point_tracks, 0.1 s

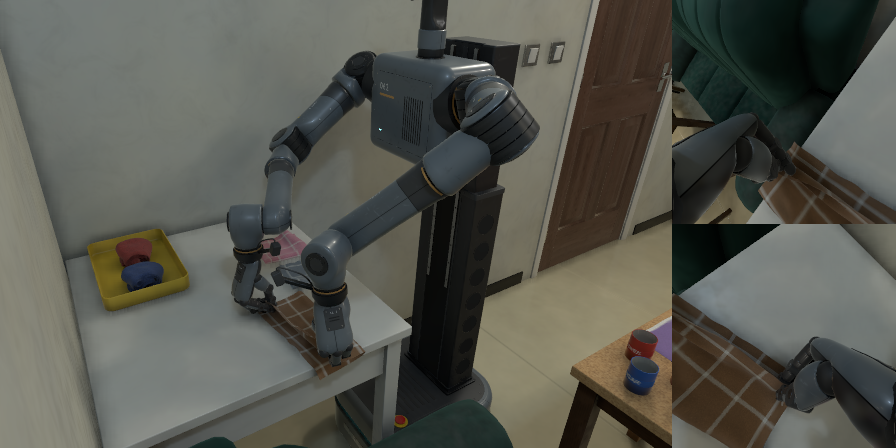R -151 189 1120, 51 57 64, -65 75 -15, 0, tips 15 42 123, 24 49 124, 6 50 126, -13 47 121. L -23 248 962, -8 53 85, -25 -83 50, 0, tips 10 -54 119, 23 -37 119, 6 -60 130, -13 -48 120. Base. Camera 1477, 0 -89 -46
0: (236.4, 278.7, 1.043)
1: (272.5, 301.3, 1.122)
2: (266.7, 308.0, 1.119)
3: (0.015, 0.042, 0.123)
4: (0.024, 0.049, 0.124)
5: (0.006, 0.050, 0.126)
6: (-0.013, 0.047, 0.121)
10: (327.3, 327.0, 0.860)
11: (322.4, 343.1, 0.967)
12: (324.8, 352.7, 0.957)
13: (0.010, -0.054, 0.119)
14: (0.023, -0.037, 0.119)
15: (0.006, -0.060, 0.130)
16: (-0.013, -0.048, 0.120)
base: (0.000, 0.000, 0.000)

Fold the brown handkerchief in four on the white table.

0: (236.0, 278.0, 1.043)
1: (272.2, 300.4, 1.121)
2: (266.4, 307.1, 1.118)
3: (0.023, 0.079, 0.102)
4: (0.022, 0.025, 0.112)
5: (0.006, 0.036, 0.117)
10: (328.2, 324.5, 0.859)
11: (323.2, 340.8, 0.965)
12: (325.7, 350.6, 0.955)
13: (0.021, -0.078, 0.105)
14: (0.022, -0.028, 0.114)
15: (0.006, -0.037, 0.117)
